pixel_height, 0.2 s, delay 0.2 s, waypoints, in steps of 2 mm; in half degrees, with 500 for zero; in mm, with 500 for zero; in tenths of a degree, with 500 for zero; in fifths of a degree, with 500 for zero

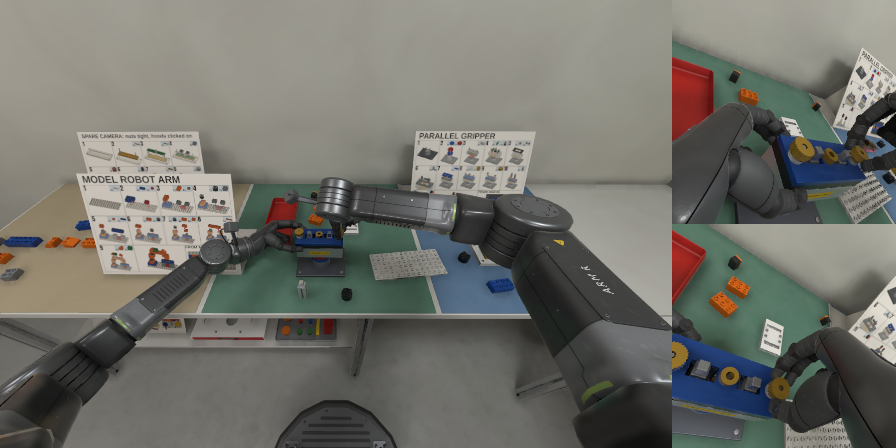R 11 482 451, 0 100 -1, 25 1 97, 17, tips 12 29 124, 24 61 126, 6 61 125, -10 40 62, -21 39 56. L -103 518 453, 94 34 -1, -1 0 -100, 53, tips 16 -13 124, 24 -81 125, 7 -81 125, -10 -43 56, -22 -42 51. Base. Head 0 45. Camera 1471, 0 71 71, 100 0 0

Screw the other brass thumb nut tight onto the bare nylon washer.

R339230495501560499486t501501500i500500500m500500500r500500500l500500499 L299238477500500500485t502485498i500508499m500508498r500500500l501501501 B500500500 E496500
